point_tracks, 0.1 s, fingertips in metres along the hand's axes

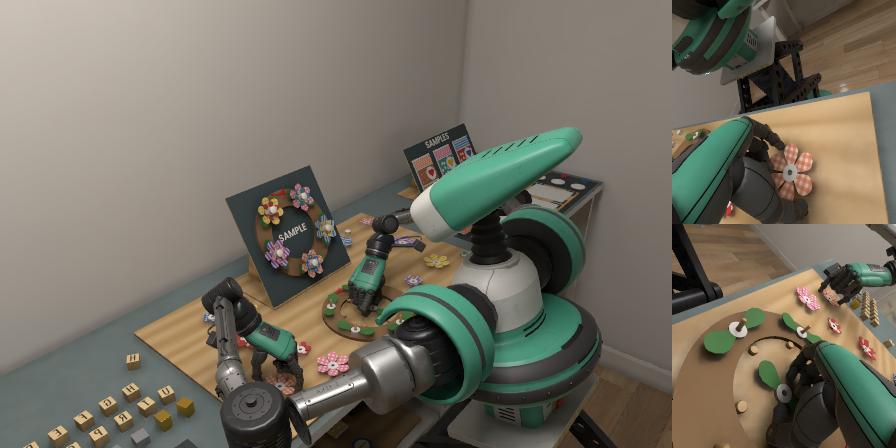R 89 220 1387, 1 90 44, -48 39 -78, 17, tips 17 24 106, 17 69 107, 6 43 74, -10 41 66, -21 39 59. L -117 327 1136, 2 89 45, -99 -5 14, 45, tips 16 -6 124, 15 -89 126, 6 -43 74, -10 -40 66, -22 -39 59. Base. Camera 829, -2 -89 -45
0: (371.2, 269.3, 1.334)
1: (373.5, 306.6, 1.402)
2: (367.1, 314.2, 1.372)
3 thumb: (0.017, 0.024, 0.106)
4 index: (0.017, 0.069, 0.107)
5 middle: (0.006, 0.043, 0.074)
6 ring: (-0.010, 0.041, 0.066)
7 little: (-0.021, 0.039, 0.059)
10: (274.1, 334.9, 1.082)
11: (263.0, 380.1, 1.141)
12: (293.6, 382.9, 1.132)
13 thumb: (0.016, -0.006, 0.124)
14 index: (0.015, -0.089, 0.126)
15 middle: (0.006, -0.043, 0.074)
16 ring: (-0.010, -0.040, 0.066)
17 little: (-0.022, -0.039, 0.059)
base: (0.000, 0.000, 0.000)

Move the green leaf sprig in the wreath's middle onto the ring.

0: (371.3, 270.1, 1.335)
1: (373.6, 307.4, 1.402)
2: (367.2, 315.0, 1.373)
3 thumb: (0.017, 0.023, 0.106)
4 index: (0.017, 0.070, 0.108)
6 ring: (-0.010, 0.041, 0.065)
10: (274.1, 335.4, 1.083)
11: (263.0, 380.6, 1.142)
12: (293.6, 383.4, 1.132)
13 thumb: (0.015, -0.006, 0.124)
14 index: (0.015, -0.088, 0.126)
17 little: (-0.021, -0.039, 0.060)
